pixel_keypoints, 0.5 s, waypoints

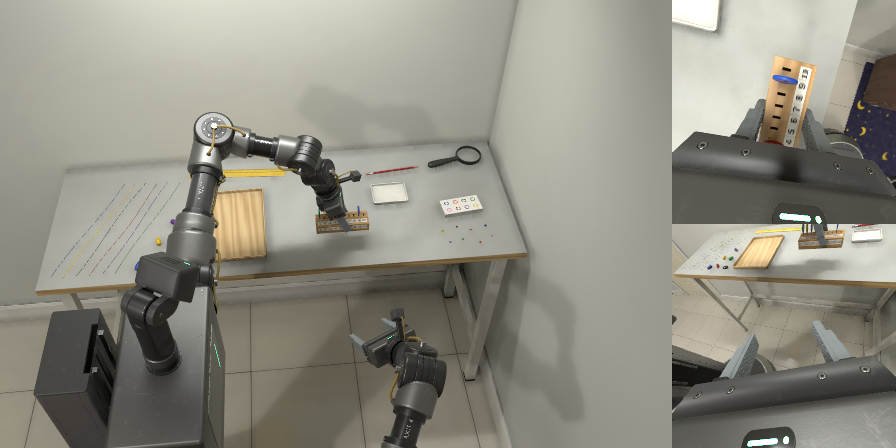R 80 251 1592, -43 -18 89, 86 -38 34, 76. L 27 -11 1951, 36 60 71, 10 73 -67, 49. Camera 1519, -1 -68 -74

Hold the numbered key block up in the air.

R559685500 L493509438503570434513547430
